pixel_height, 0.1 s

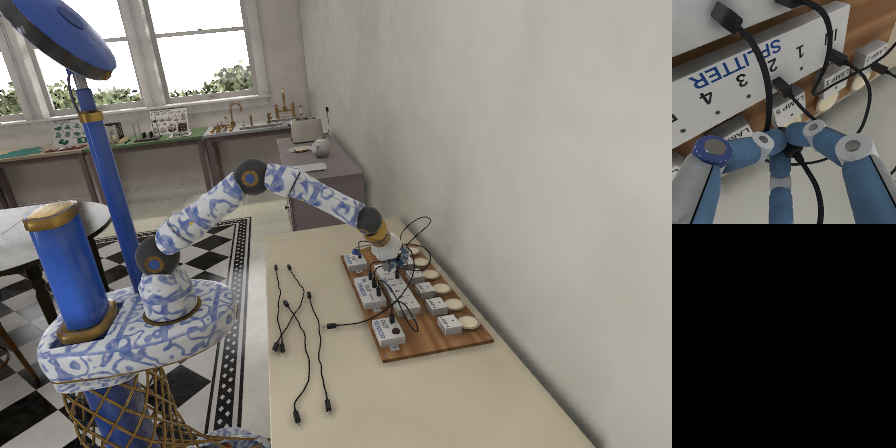R 134 631 1198, 34 79 51, 47 -62 64, 4, tips 0 -6 144, 11 3 146, -12 3 146. Base. Camera 750, -3 38 93, 100 9 0

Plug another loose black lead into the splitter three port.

R396270085500501499496t500504498i486495493m514495493 B500500500
